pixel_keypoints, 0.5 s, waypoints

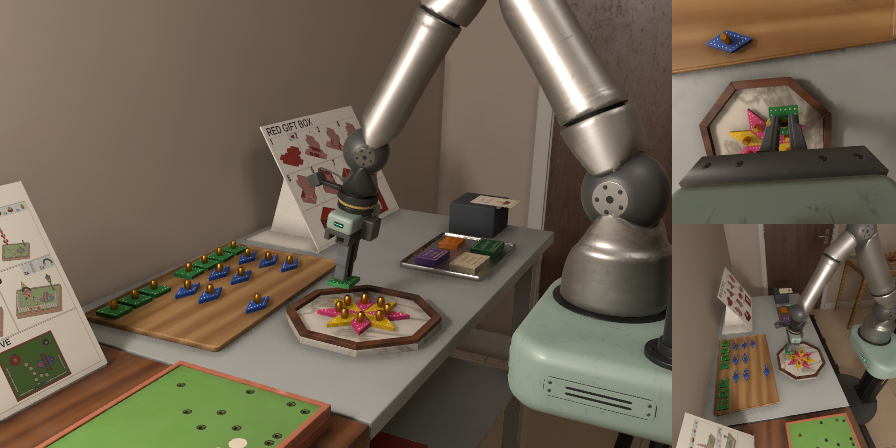R 14 82 1326, -16 90 40, 48 -28 83, 12. Camera 526, 1 -96 -28

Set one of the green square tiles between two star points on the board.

R575486476561584481565578474
